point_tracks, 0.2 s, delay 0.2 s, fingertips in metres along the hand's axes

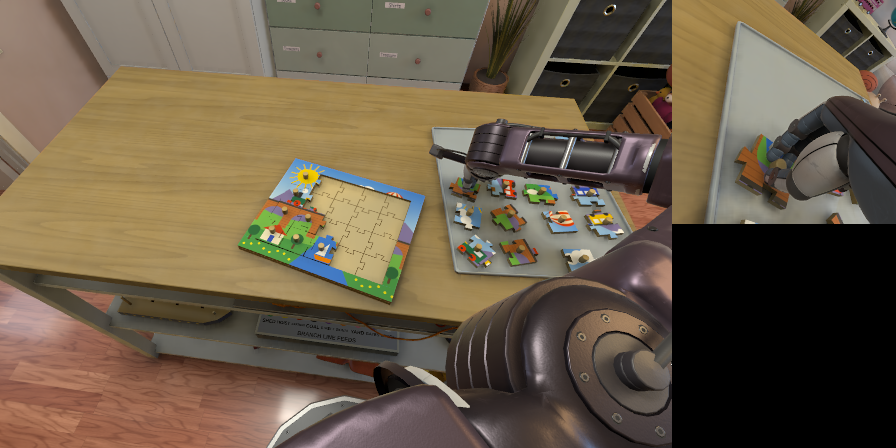R 271 -81 677, 1 57 82, 53 -70 49, 5, tips 12 31 104, 20 47 105, 5 49 105, -8 34 52, -18 33 47. Base. Head -34 55. Camera 534, 0 -57 -82
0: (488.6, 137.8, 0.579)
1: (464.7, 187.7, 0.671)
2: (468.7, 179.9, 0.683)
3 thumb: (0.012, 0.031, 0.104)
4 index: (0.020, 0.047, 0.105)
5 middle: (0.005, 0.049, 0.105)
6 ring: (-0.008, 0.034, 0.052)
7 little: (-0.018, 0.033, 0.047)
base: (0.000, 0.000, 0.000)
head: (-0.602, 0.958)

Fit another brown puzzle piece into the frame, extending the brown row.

0: (494.8, 125.6, 0.557)
1: (469.5, 178.0, 0.650)
2: (472.8, 171.7, 0.660)
3 thumb: (0.013, 0.036, 0.103)
4 index: (0.019, 0.045, 0.105)
5 middle: (0.005, 0.046, 0.105)
6 ring: (-0.008, 0.035, 0.051)
7 little: (-0.018, 0.034, 0.046)
